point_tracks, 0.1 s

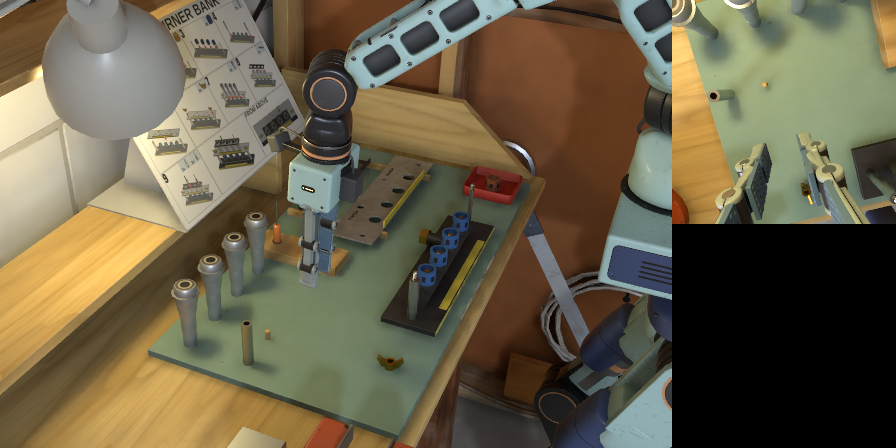R -28 58 1178, -8 82 56, 41 -48 77, 30. Base. Camera 835, 2 -85 -53
0: (321.3, 192.4, 1.110)
1: (307.2, 273.8, 1.158)
2: (322.5, 255.1, 1.197)
base: (0.000, 0.000, 0.000)

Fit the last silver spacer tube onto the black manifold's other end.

0: (285.6, 206.9, 1.098)
1: (269.8, 287.7, 1.146)
2: (286.5, 268.6, 1.186)
